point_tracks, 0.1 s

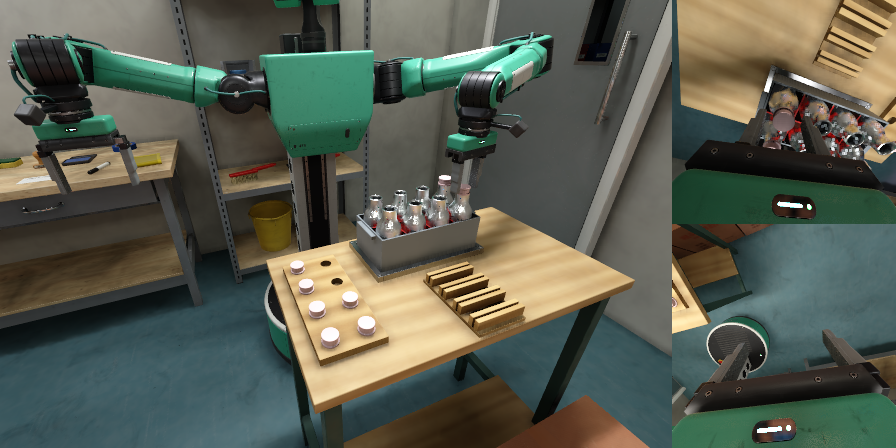R -461 -80 621, 4 88 48, -96 17 -23, 110. L 305 -92 753, 3 88 48, -86 27 -44, 52. Base. Camera 466, -4 -88 -48
0: (72.5, 118.3, 0.564)
1: (135.9, 177.3, 0.636)
2: (60.7, 186.6, 0.606)
10: (472.4, 132.7, 0.696)
11: (453.1, 187.5, 0.737)
12: (473.8, 180.9, 0.769)
base: (0.000, 0.000, 0.000)

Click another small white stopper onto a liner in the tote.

0: (72.6, 118.6, 0.564)
1: (135.9, 177.6, 0.636)
2: (60.7, 186.8, 0.606)
10: (471.9, 120.5, 0.677)
11: (452.1, 177.3, 0.719)
12: (473.3, 171.0, 0.750)
